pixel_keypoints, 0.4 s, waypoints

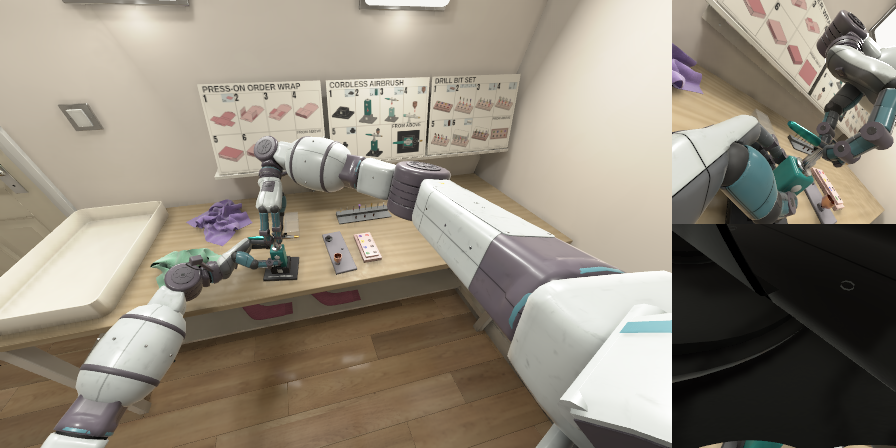R -174 34 664, 3 93 38, -4 38 -93, 8, tips 21 43 153, 29 69 155, 6 72 154. L -192 103 720, 96 17 20, 5 64 -76, 31, tips 22 -32 153, 30 -84 154, 5 -84 155. Camera 610, 0 -77 -64

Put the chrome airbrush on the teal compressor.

R439459494442516490438519504t502514496i500490496m500497498 L401539497439553507441540492t501488497i500509498m500506498
